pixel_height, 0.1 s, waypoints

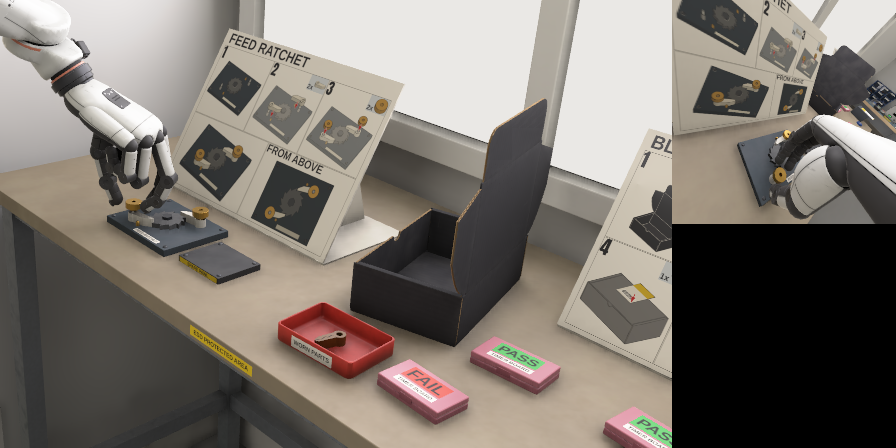R -283 572 1342, 1 100 1, 98 -1 -18, 34, tips 21 39 176, 33 94 178, 8 94 178, -14 59 86, -31 57 78. Camera 625, 3 41 91, 100 -7 0

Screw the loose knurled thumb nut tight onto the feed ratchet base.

R131195053500500500501t500499500i500500500m500501500r500499502l501498504
